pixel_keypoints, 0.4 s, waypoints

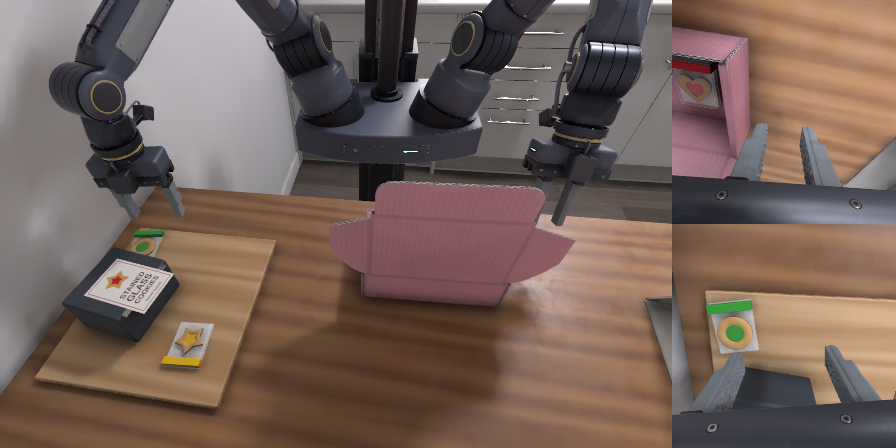R -323 -25 658, 5 69 72, 100 -2 -5, 73. L 349 -13 608, -9 89 46, 99 11 -2, 30. Base. Camera 563, -4 -69 -72

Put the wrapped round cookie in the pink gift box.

R249396514260479511311477512 L735380500 B500500500
